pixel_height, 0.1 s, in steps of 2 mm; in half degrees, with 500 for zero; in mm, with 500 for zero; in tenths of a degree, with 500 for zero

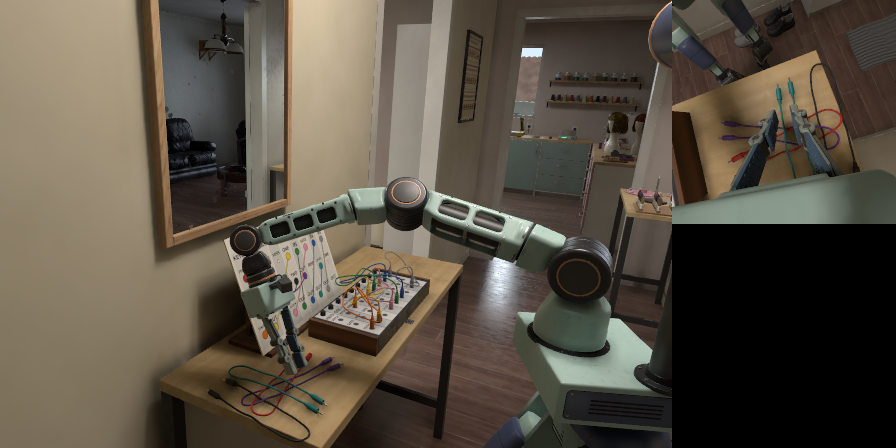R -71 568 898, 39 89 -25, -54 0 -84, 24. Base. Camera 1450, 1 28 96, 100 -3 0

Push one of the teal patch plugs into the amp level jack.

R299366436496503494500 B500500500
